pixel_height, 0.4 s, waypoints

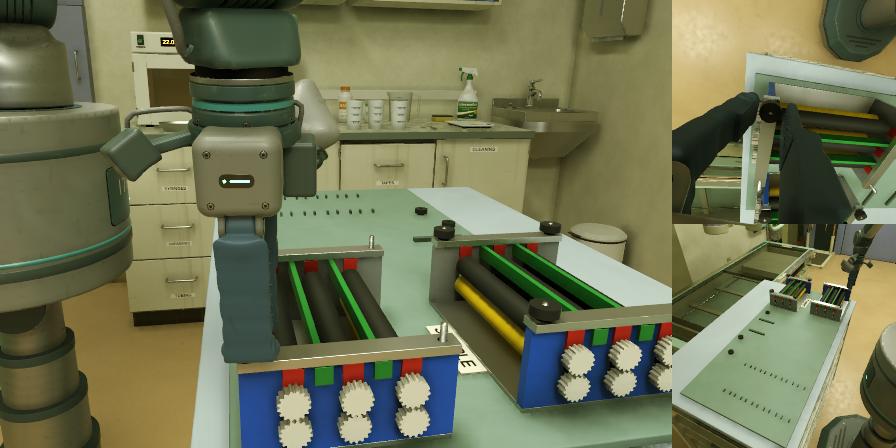R -57 176 351, 0 100 10, -7 -10 99, 30. Base. Camera 296, 0 28 96, 100 -1 0

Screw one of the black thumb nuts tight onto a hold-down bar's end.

R236323119500392501500 B501499500
